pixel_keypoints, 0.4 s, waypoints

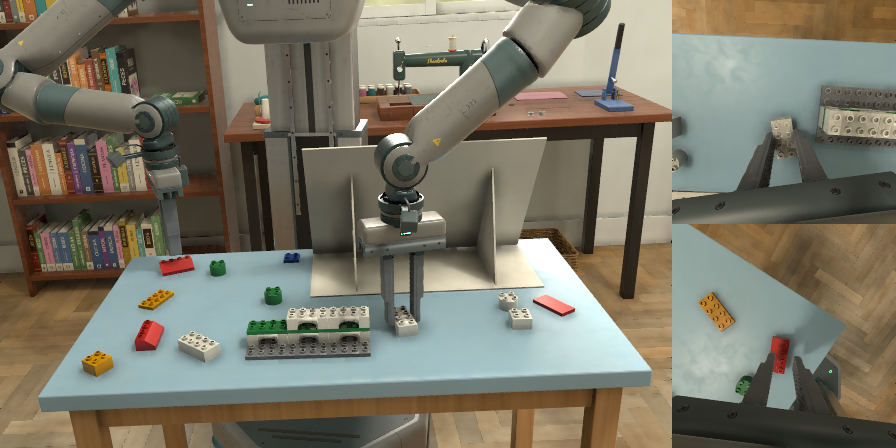R -325 43 1352, 5 93 35, -39 -31 87, 30. L 108 147 1099, 5 93 36, -98 11 -17, 31. Base. Camera 557, -5 -93 -36

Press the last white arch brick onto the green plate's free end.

R329446500 L548489491544595491555591491 B500500500
